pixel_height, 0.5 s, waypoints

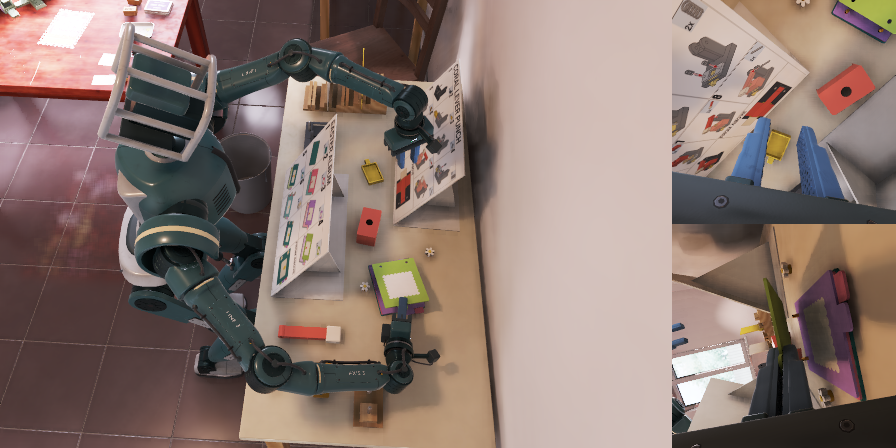R 190 1290 568, 16 22 96, 4 97 -23, 2. L 198 1098 876, 9 100 2, -90 9 -42, 26. Base. Camera 1354, 1 85 53, 100 -2 0

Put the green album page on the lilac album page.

R400300060500500500499 L406159256 B500500500
